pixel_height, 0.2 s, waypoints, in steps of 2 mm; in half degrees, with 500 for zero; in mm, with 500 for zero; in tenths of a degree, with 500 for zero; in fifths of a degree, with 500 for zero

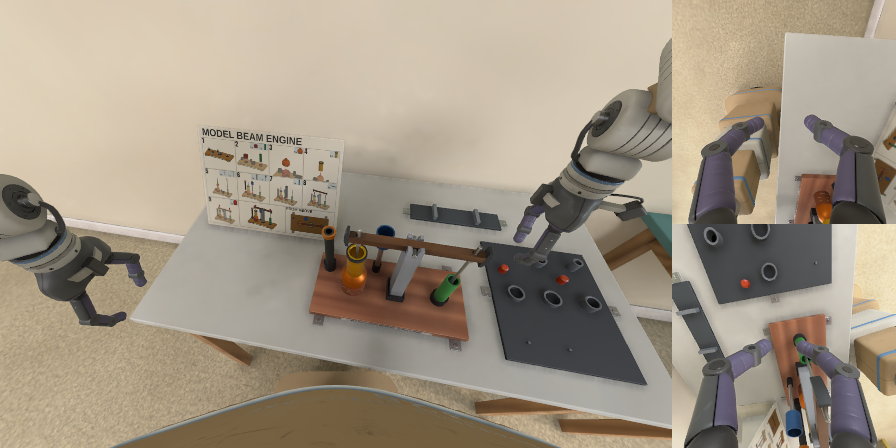R 341 385 251, 0 100 -3, -38 -3 -92, 29, tips 0 -23 146, 0 23 146. L -373 433 173, 0 100 0, 8 0 100, 47, tips 0 32 146, 0 -31 147. Base. Head 0 52. Camera 1385, 0 79 62, 100 0 0

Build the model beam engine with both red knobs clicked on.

R520247481502498500500t500501500i500500500 L128297476t500500500i500499500 B500500500 E499500
